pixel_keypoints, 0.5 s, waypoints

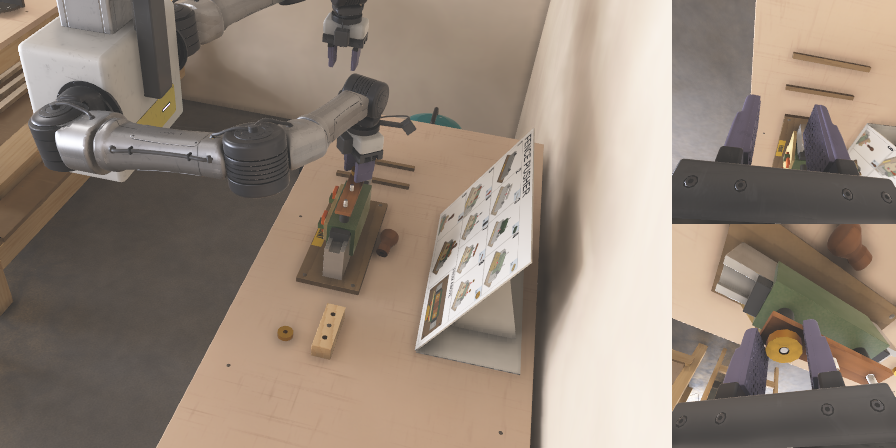R 46 -114 1463, -6 77 64, 44 59 -67, 35. L 18 -381 1641, -6 77 63, 97 20 -16, 42. Base. Camera 989, 6 -77 -63

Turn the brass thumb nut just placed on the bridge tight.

R526343500519414493523422508 L510182500519259500494253500 B500500500
